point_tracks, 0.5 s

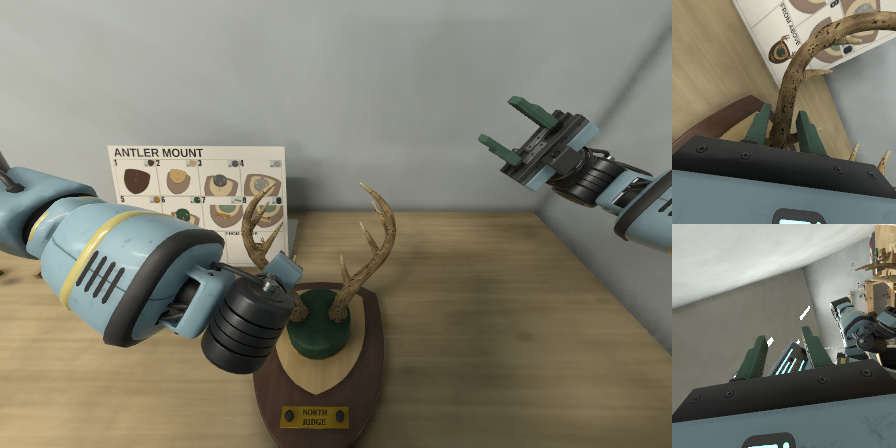R 249 -150 358, -89 -37 -28, -46 74 48, 48. L -116 97 453, -13 -2 99, 66 -75 8, 36. Base. Head 0 42. Camera 1367, 0 -74 -67
0: (553.4, 158.0, 0.391)
1: (521.1, 99.8, 0.342)
2: (484.8, 143.1, 0.375)
10: (263.1, 294.0, 0.334)
11: (283.4, 263.1, 0.455)
12: (263.3, 285.8, 0.451)
base: (0.000, 0.000, 0.000)
head: (-0.001, 0.733)

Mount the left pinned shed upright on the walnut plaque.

0: (553.5, 158.0, 0.391)
1: (521.2, 99.8, 0.342)
2: (484.8, 143.0, 0.375)
10: (262.7, 295.3, 0.329)
11: (284.1, 262.7, 0.450)
12: (262.1, 287.6, 0.445)
